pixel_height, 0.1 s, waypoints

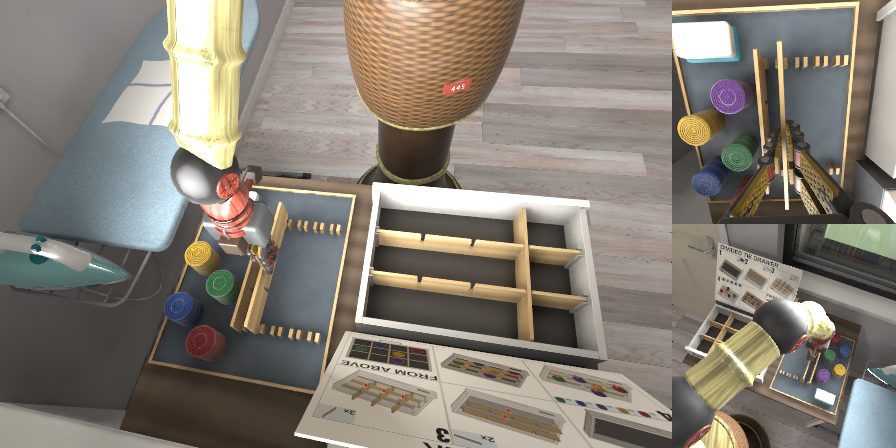R -204 638 279, -1 100 0, 99 0 -17, 5. Camera 728, -9 87 48, 99 11 0

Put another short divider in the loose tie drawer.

R264242154501501500495
